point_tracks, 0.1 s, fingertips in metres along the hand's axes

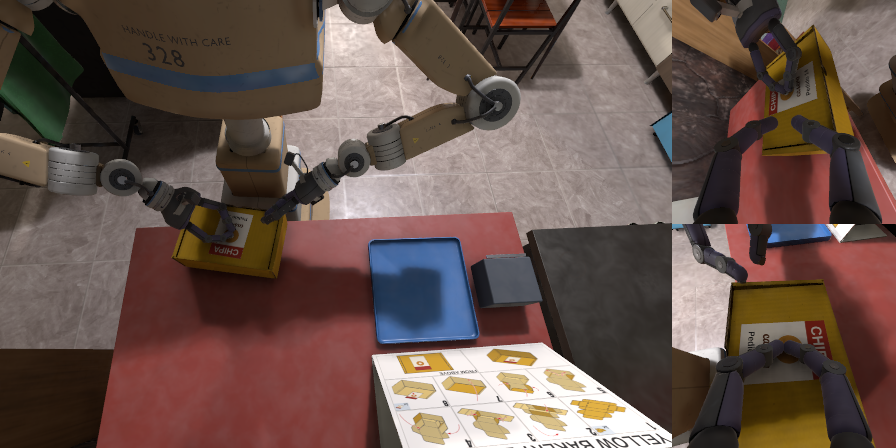R -252 16 741, 67 45 59, -25 89 -39, 0, tips 0 -8 144, 0 7 145. L -155 -18 717, -81 51 28, 5 -42 91, 15, tips 0 17 145, 0 -15 145. Base. Camera 800, 5 -37 -93
0: (178.9, 205.3, 0.670)
1: (229.6, 226.0, 0.745)
2: (226.3, 233.6, 0.737)
3 thumb: (0.000, -0.008, 0.144)
4 index: (0.000, 0.007, 0.145)
10: (308.6, 186.7, 0.684)
11: (268.8, 212.2, 0.733)
12: (265.0, 218.2, 0.702)
13 thumb: (0.000, 0.017, 0.145)
14 index: (0.000, -0.015, 0.145)
base: (0.000, 0.000, 0.000)

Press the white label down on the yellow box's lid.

0: (178.3, 200.4, 0.665)
1: (229.1, 221.7, 0.741)
2: (225.9, 229.3, 0.733)
3 thumb: (0.000, 0.004, 0.139)
4 index: (0.000, -0.012, 0.136)
10: (304.4, 189.7, 0.694)
11: (265.5, 214.5, 0.744)
12: (262.0, 220.1, 0.715)
13 thumb: (0.000, 0.016, 0.147)
14 index: (0.000, -0.016, 0.147)
